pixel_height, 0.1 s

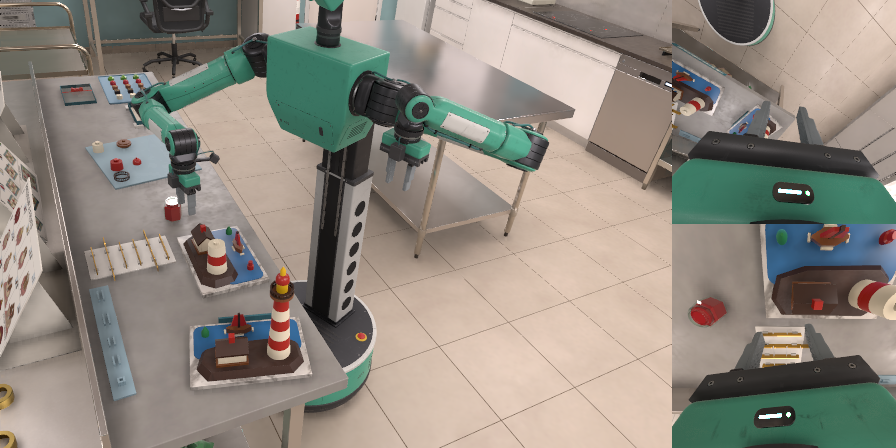R -356 930 1395, 1 100 -1, 62 -1 -78, 60. L 221 675 1197, -1 100 2, 78 2 -63, 40. Base. Camera 1085, 6 56 82, 100 -10 0

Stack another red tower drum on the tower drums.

R177197151500502500500 L397180410500500500500
